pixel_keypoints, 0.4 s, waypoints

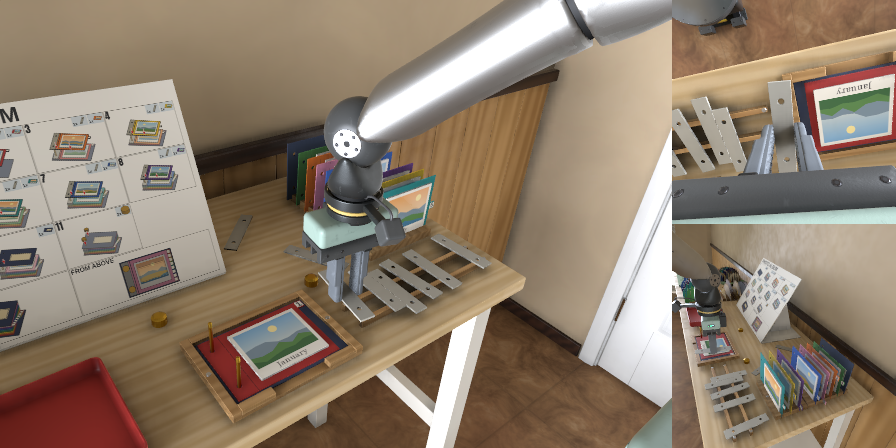R 13 84 734, -5 83 55, -86 24 -45, 21. Camera 536, 6 -84 -53

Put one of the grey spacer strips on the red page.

R386525355408633380381653378
